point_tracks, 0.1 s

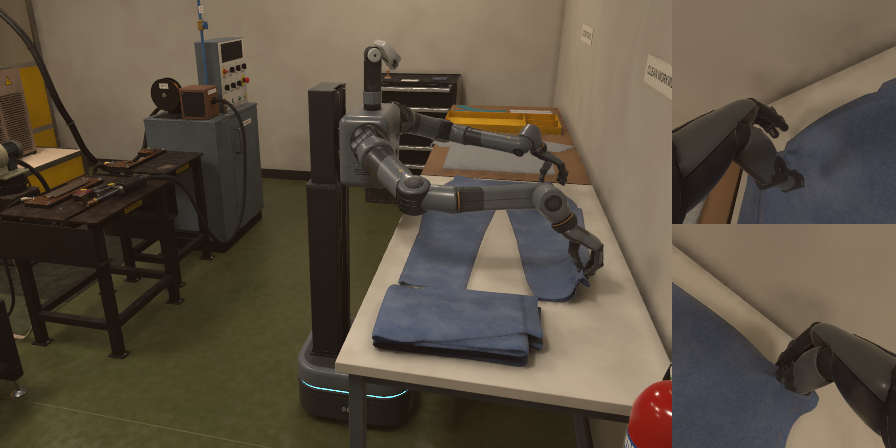R 659 120 1536, 2 93 38, 97 8 -25, 0, tips 17 46 121, 24 58 125, 6 57 124, -13 52 121. L 864 -168 2292, 5 93 38, -99 9 -10, 67, tips 17 -5 124, 27 -89 125, 6 -88 125, -16 -89 121. Base. Camera 1590, -2 -93 -37
0: (587.2, 226.5, 1.490)
1: (576.8, 267.5, 1.538)
2: (584.8, 268.2, 1.533)
3: (0.017, 0.046, 0.121)
4: (0.024, 0.058, 0.125)
5: (0.006, 0.057, 0.124)
6: (-0.013, 0.052, 0.121)
10: (554.0, 151.9, 2.247)
11: (540.7, 182.0, 2.287)
12: (561.5, 180.2, 2.296)
13: (0.017, -0.005, 0.124)
14: (0.027, -0.089, 0.125)
15: (0.006, -0.088, 0.125)
16: (-0.016, -0.089, 0.121)
base: (0.000, 0.000, 0.000)

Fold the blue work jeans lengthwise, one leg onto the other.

3: (0.021, 0.071, 0.107)
4: (0.023, 0.038, 0.116)
5: (0.006, 0.049, 0.120)
10: (554.1, 153.1, 2.248)
11: (540.8, 183.2, 2.289)
12: (561.6, 181.3, 2.298)
13: (0.017, -0.004, 0.124)
14: (0.027, -0.088, 0.125)
16: (-0.016, -0.088, 0.121)
